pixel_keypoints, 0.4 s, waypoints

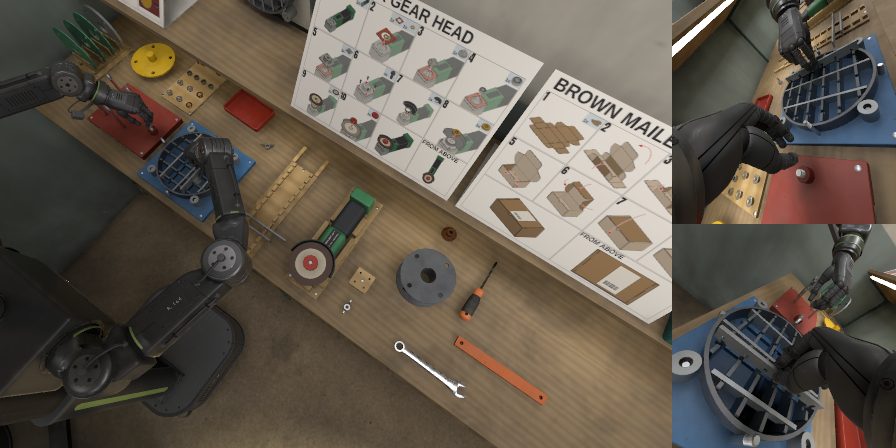R -398 -172 1058, -8 30 95, -82 -57 11, 0, tips 13 33 104, 20 43 106, 6 44 105, -8 35 47, -18 35 43. L -574 -301 1062, 3 33 94, -100 5 1, 14, tips 13 -26 105, 20 -53 106, 5 -53 105, -8 -34 55, -18 -33 50. Base. Camera 1013, 2 -34 -94

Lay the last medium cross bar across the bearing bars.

R354385507369418507364411507t506537476i493478487m498480487r500500500l500500500 L283307500300348500314347500t500501500i500499500m500500500r500500500l501501501 B500500500
